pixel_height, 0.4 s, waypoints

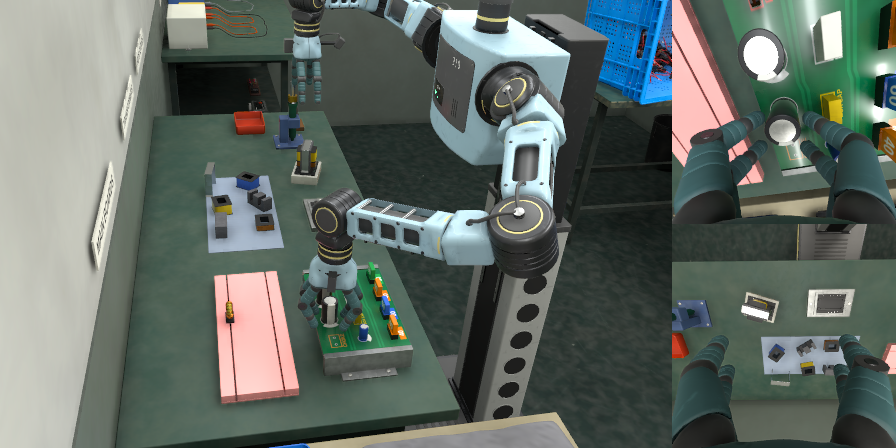R -51 549 1520, 0 100 0, 19 0 -98, 112, tips 19 -66 131, 19 66 131, -19 66 131, -19 -66 131. L 20 763 920, -3 100 -1, 100 3 -6, 38, tips 18 27 131, 19 -27 131, -19 -27 131, -19 27 131. Base. Camera 826, 2 52 85, 100 -4 0

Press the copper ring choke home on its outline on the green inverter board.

R305088277 L321297103500498500499t500500500i500500500m500500500r500500500 B500500500
